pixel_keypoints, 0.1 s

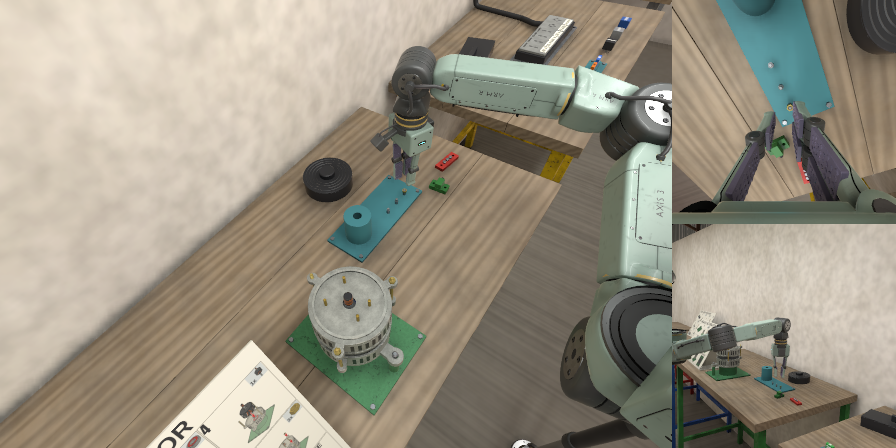R 160 -113 837, 10 60 79, -44 -69 58, 20. Base. Camera 700, -10 -60 -79

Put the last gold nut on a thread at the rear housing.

R572368527573437524565420524 B500500500
